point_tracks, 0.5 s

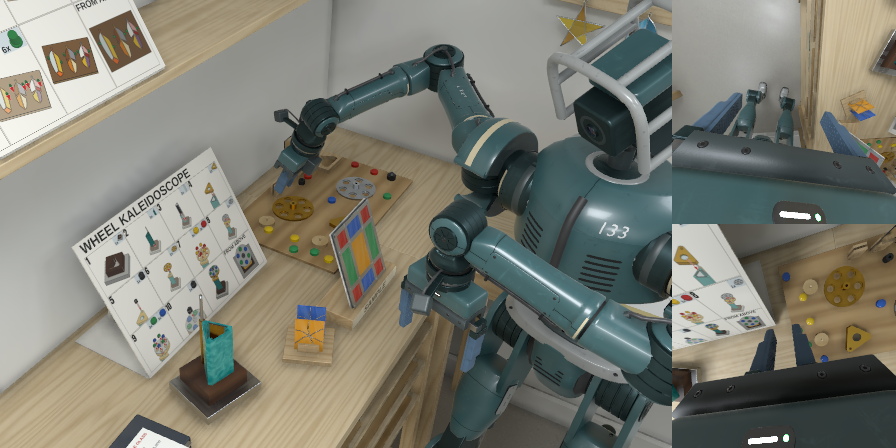R -114 -89 1684, -39 61 69, 50 -49 71, 23. L 149 172 1136, -6 80 60, -69 -46 55, 110. Base. Camera 1145, 6 -80 -60
0: (302.9, 146.0, 1.601)
1: (277.7, 187.3, 1.668)
2: (288.4, 178.4, 1.699)
10: (447.2, 277.3, 1.064)
11: (402.8, 315.3, 1.172)
12: (469.7, 363.3, 1.100)
base: (0.000, 0.000, 0.000)

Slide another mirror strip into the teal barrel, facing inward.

0: (302.8, 121.8, 1.693)
1: (283.9, 149.5, 1.792)
2: (301.5, 147.2, 1.806)
10: (447.1, 277.3, 1.064)
11: (402.7, 315.4, 1.171)
12: (469.5, 363.3, 1.099)
